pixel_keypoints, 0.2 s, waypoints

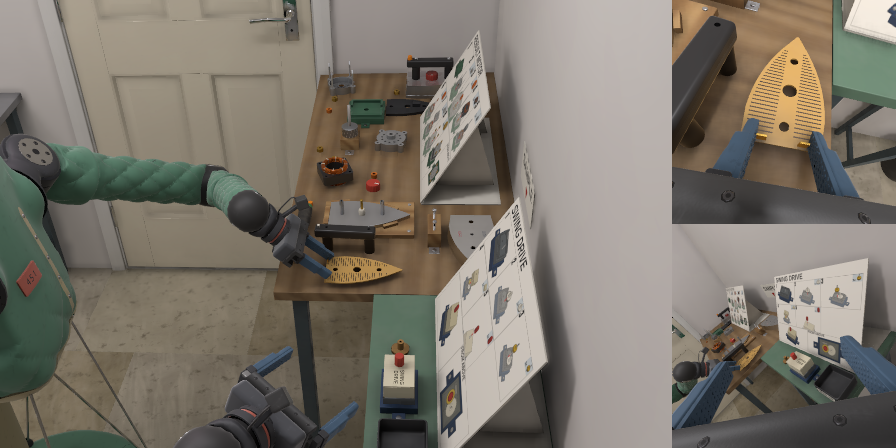R -27 217 1107, 60 -31 74, 74 56 -36, 110. L -21 86 1762, 77 54 33, -8 60 -80, 51. Base. Camera 1151, -5 -80 -60

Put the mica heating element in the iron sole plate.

R421801500445692500515782500 L445499491488557494490530489 B500500500
